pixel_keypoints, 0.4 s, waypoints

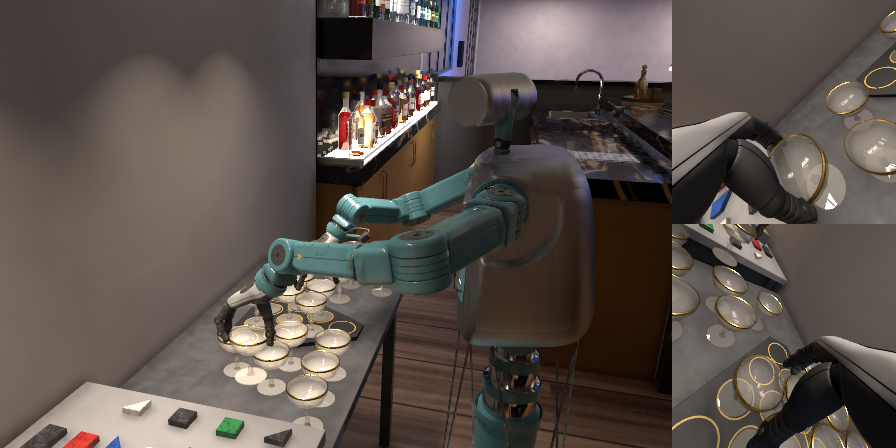R -51 160 1556, -3 95 32, -93 10 -35, 96, tips 15 -9 124, 22 103 125, 4 102 125. L -183 235 1186, -1 95 30, 96 9 -27, 79, tips 15 0 124, 21 -95 125, 4 -93 125. Base. Camera 783, 1 -95 -31

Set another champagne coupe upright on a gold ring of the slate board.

R501507546518561548483573539t500500500i500500500m500500500 L417538552437618553401611548t500486501i499511501m500504500 B500500500
